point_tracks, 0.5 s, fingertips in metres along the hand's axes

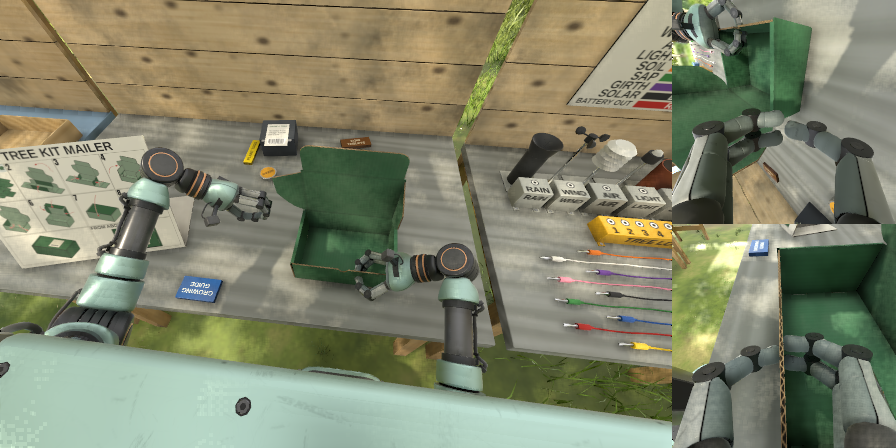R 48 128 651, -83 20 52, 14 -83 54, 0, tips 0 -10 129, 12 6 129, -12 5 130. L -172 -22 657, 74 37 56, -67 35 66, 0, tips 0 9 130, 12 -8 131, -12 -8 130. Base. Head 7 56. Camera 661, 0 -56 -83
0: (401.6, 269.6, 0.588)
1: (354.2, 279.0, 0.645)
2: (354.9, 271.3, 0.656)
3 thumb: (0.000, -0.010, 0.129)
4 index: (0.012, 0.006, 0.129)
5 middle: (-0.012, 0.005, 0.130)
10: (217.5, 193.0, 0.590)
11: (263.4, 215.7, 0.663)
12: (267.5, 212.6, 0.650)
13 thumb: (0.000, 0.009, 0.130)
14 index: (0.012, -0.008, 0.131)
15 middle: (-0.012, -0.008, 0.130)
base: (0.000, 0.000, 0.000)
head: (0.120, 0.980)

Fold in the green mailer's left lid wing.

0: (400.4, 271.8, 0.601)
1: (353.6, 280.7, 0.656)
2: (354.3, 273.2, 0.667)
3 thumb: (0.000, 0.004, 0.119)
4 index: (0.012, -0.003, 0.124)
5 middle: (-0.012, -0.006, 0.123)
10: (229.4, 157.2, 0.641)
11: (271.2, 183.6, 0.707)
12: (274.8, 180.0, 0.693)
13 thumb: (0.000, -0.006, 0.120)
14 index: (0.012, 0.006, 0.124)
15 middle: (-0.012, 0.006, 0.123)
head: (0.118, 0.980)
